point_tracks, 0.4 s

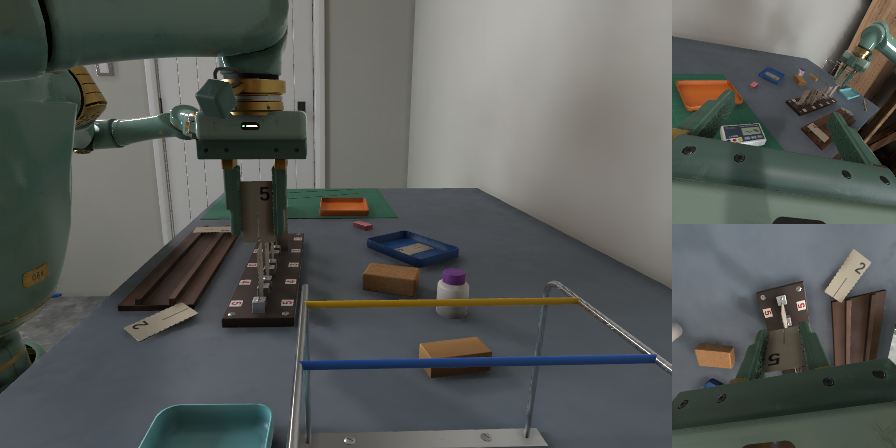R -87 -2 486, 0 97 26, -100 1 -4, 36. L -242 -205 1002, 72 29 -63, -66 4 -75, 110. Camera 237, 0 -97 -26
0: (252.0, 110.9, 0.454)
1: (282.1, 221.4, 0.487)
2: (232.0, 221.8, 0.485)
10: (202.6, 126.4, 1.077)
11: (205.2, 130.7, 0.953)
12: (252.9, 137.2, 1.050)

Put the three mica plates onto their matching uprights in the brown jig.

0: (252.1, 120.3, 0.457)
1: (266.4, 230.1, 0.488)
2: (248.1, 230.3, 0.487)
